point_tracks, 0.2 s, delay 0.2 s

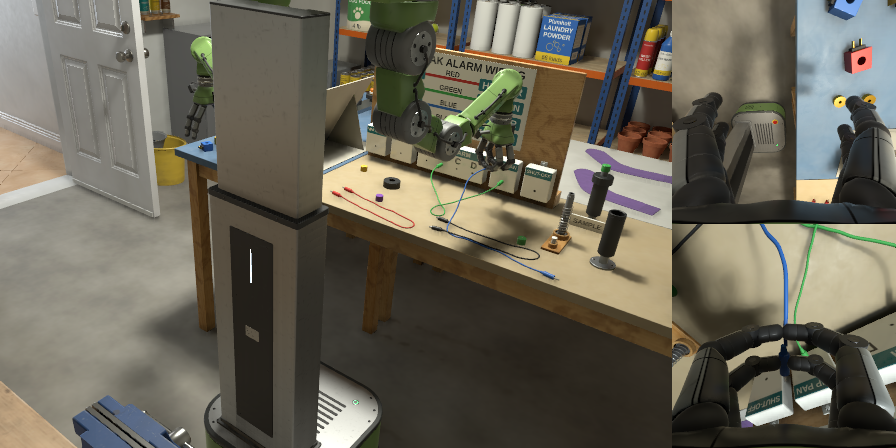R 463 -161 1703, -3 87 49, -42 -45 79, 0, tips 18 -7 130, 18 6 131, -18 10 129, -18 -11 129. L -421 -314 1910, -5 89 46, 65 -32 69, 126, tips 18 74 147, 18 -74 147, -18 -74 147, -18 74 147. Base. Camera 746, 5 -89 -46
0: (497.7, 130.1, 1.645)
1: (493.1, 169.9, 1.696)
2: (488.9, 167.3, 1.711)
3: (0.018, -0.007, 0.130)
4: (0.018, 0.006, 0.131)
5: (-0.018, 0.010, 0.129)
6: (-0.018, -0.011, 0.129)
10: (206.5, 92.7, 1.855)
11: (225.4, 124.1, 1.960)
12: (190.2, 133.1, 1.859)
13: (0.018, 0.074, 0.147)
14: (0.018, -0.074, 0.147)
15: (-0.018, -0.074, 0.147)
16: (-0.018, 0.074, 0.147)
base: (0.000, 0.000, 0.000)

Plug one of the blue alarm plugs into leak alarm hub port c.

0: (469.1, 132.3, 1.732)
1: (465.7, 170.2, 1.782)
2: (460.1, 168.4, 1.793)
3: (0.018, 0.010, 0.118)
4: (0.018, -0.020, 0.109)
5: (-0.018, -0.013, 0.112)
6: (-0.018, 0.013, 0.112)
10: (206.3, 92.8, 1.855)
11: (225.3, 124.1, 1.960)
12: (190.1, 133.2, 1.859)
